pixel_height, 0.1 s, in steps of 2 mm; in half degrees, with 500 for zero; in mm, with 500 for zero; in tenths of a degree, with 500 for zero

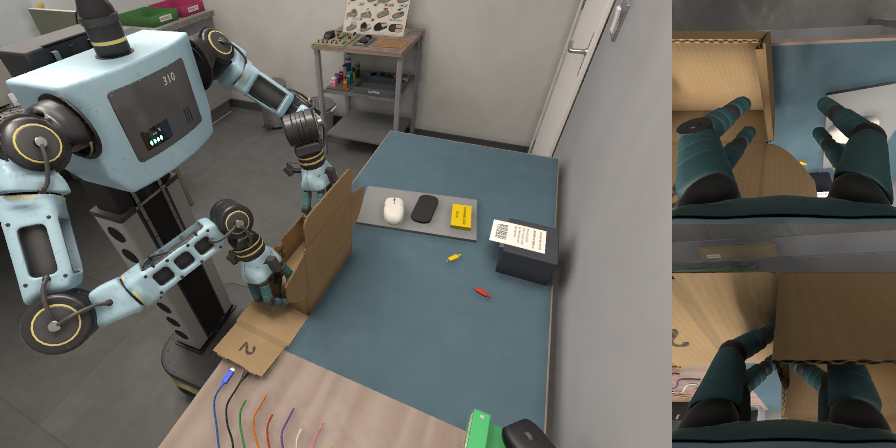R -157 644 474, 30 94 -16, 46 1 89, 0, tips 19 -5 130, 19 9 129, -19 7 128, -19 -7 128. L -48 565 673, 20 98 -7, 47 -3 88, 66, tips 18 41 131, 19 -41 131, -19 -41 131, -19 41 131. Base. Camera 1467, -4 67 74, 100 6 0

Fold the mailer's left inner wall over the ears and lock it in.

R281299408500500499500t501506498i500490495m500492496r500509495 L330206451515499515501t500500500i500500500m500499500r500500500
